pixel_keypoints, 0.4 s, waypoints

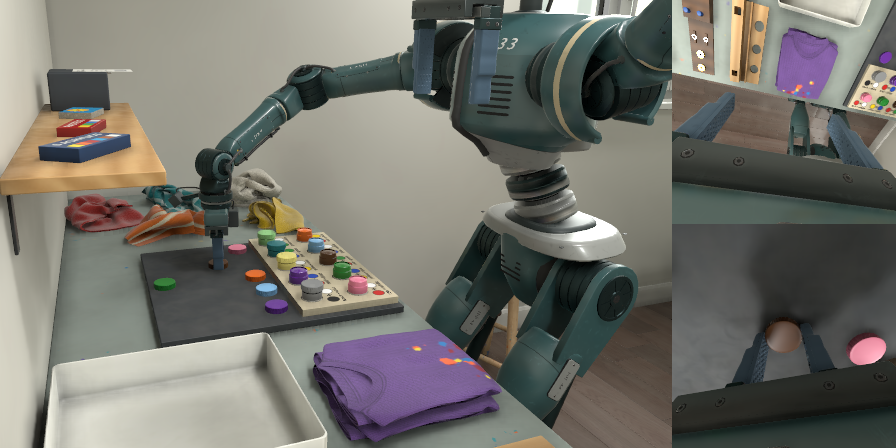R -251 78 1294, -2 95 30, -16 -30 94, 40. L 127 -153 679, -2 96 29, -36 -28 89, 110. Base. Camera 1213, 2 -96 -30

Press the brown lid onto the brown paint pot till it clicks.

R382464498384551501385539494 L620133500 B500500500
